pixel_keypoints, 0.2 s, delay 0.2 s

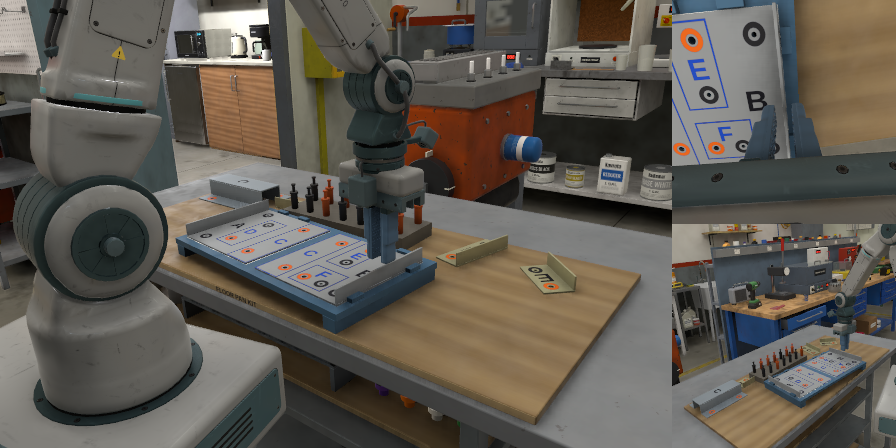R 62 37 767, 4 94 35, 69 22 -68, 15. Camera 1254, -5 -94 -35

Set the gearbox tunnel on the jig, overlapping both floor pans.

R522361546517481544531490542
